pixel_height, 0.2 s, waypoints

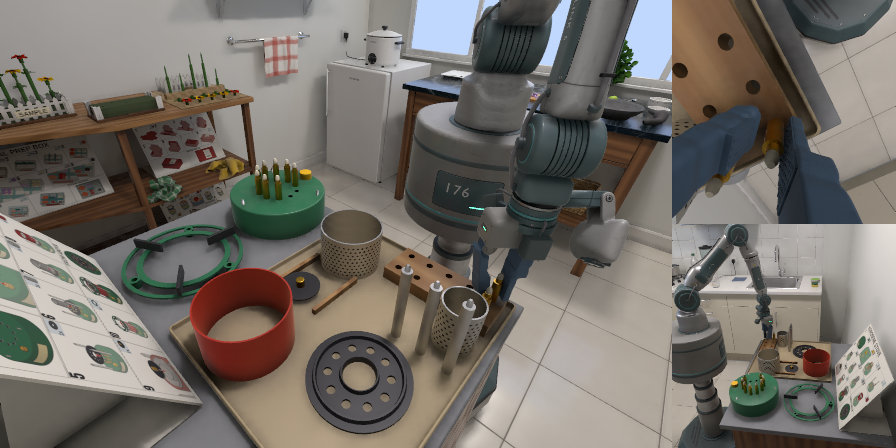R 280 401 404, 0 100 0, 100 0 2, 22. Base. Camera 454, 1 56 83, 100 -2 0

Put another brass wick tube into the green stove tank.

R498289053500500500486 B500500500
